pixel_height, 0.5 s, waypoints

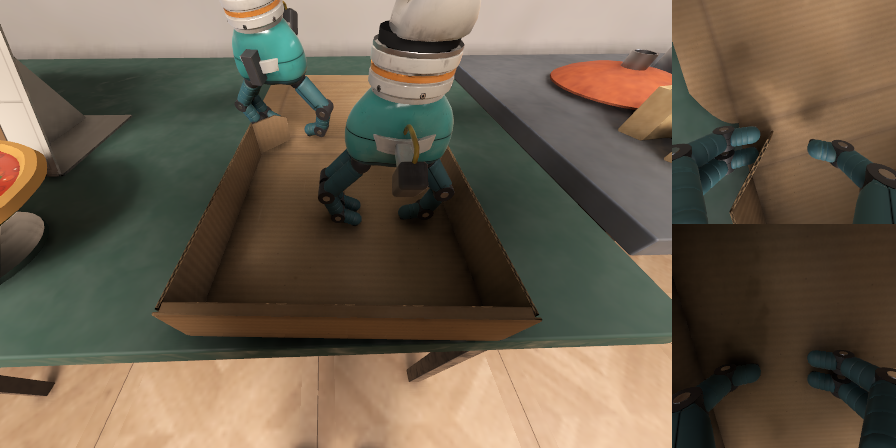R 53 215 193, -1 100 1, -100 -1 2, 45, tips 0 -31 130, 12 30 131, -12 30 131. L -69 192 358, 10 97 21, 94 -2 -33, 46, tips 0 31 130, 12 -31 130, -12 -32 131. Base. Head 0 50. Camera 218, 0 76 64, 100 0 0

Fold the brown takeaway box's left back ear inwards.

R377221000499500499502t500501502i500504502m500502502 L300141024496538509498t500500501i500500500m500503500
